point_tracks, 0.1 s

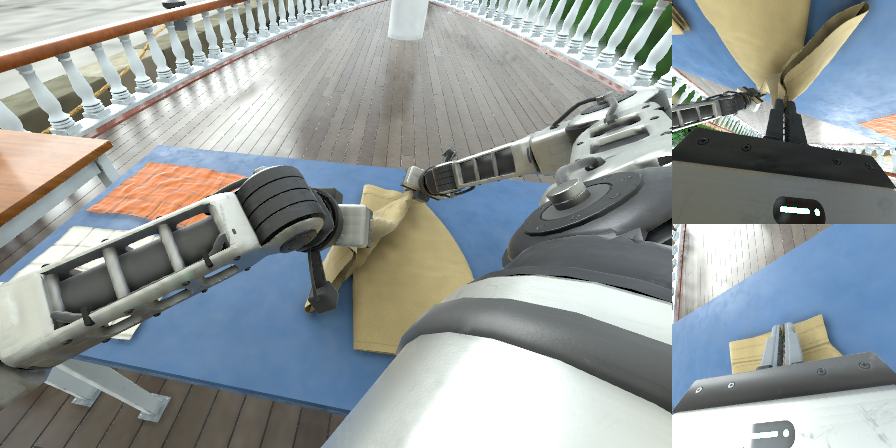R 212 -102 819, -15 -1 99, 93 34 14, 5. L 14 14 447, 30 13 95, -95 -4 30, 4. Base. Head -45 45. Camera 1345, 0 -71 -71
0: (429.2, 181.6, 0.700)
1: (405.4, 185.6, 0.817)
2: (413.3, 188.7, 0.820)
10: (316.6, 222.3, 0.334)
11: (336.7, 231.9, 0.451)
12: (351.6, 232.7, 0.444)
base: (0.000, 0.000, 0.000)
head: (-0.784, 0.784)

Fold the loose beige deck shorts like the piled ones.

0: (429.3, 183.4, 0.703)
1: (406.3, 187.2, 0.820)
2: (412.6, 189.7, 0.823)
10: (315.9, 222.5, 0.334)
11: (337.6, 232.0, 0.450)
12: (350.0, 232.6, 0.444)
head: (-0.782, 0.786)
